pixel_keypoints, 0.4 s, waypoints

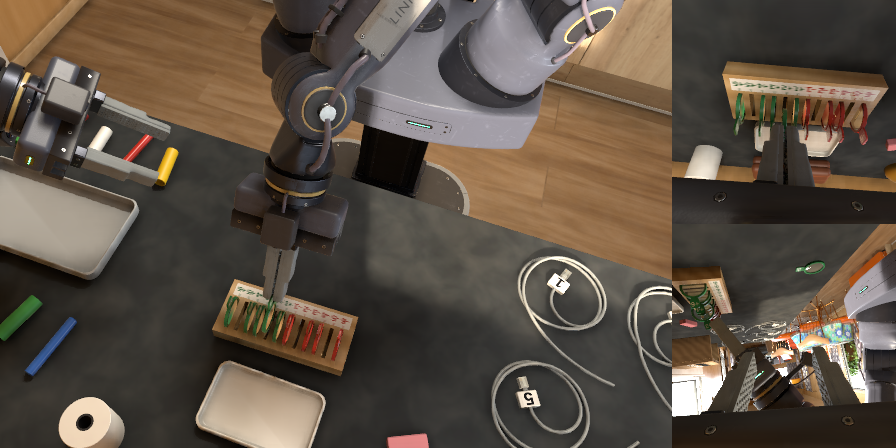R -202 -78 619, 83 31 47, 8 -89 45, 50. L -68 71 638, -21 86 46, 95 28 -10, 1. Camera 659, 7 -53 -84

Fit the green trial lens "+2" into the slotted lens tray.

L456459511446601511432595510
